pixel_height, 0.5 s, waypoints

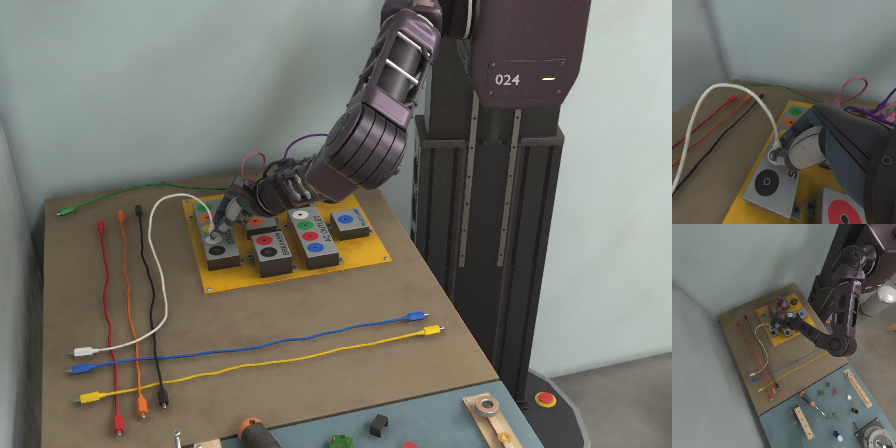R -213 787 1191, -61 78 -15, -26 -2 97, 0, tips 15 30 104, 13 48 106, 6 38 52, -8 36 47, -18 35 43. Base. Camera 829, -1 55 84, 100 1 0

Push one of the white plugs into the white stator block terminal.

R214234034499541499501t502533481i507466479m500499501r500499500l500500500 B500500500
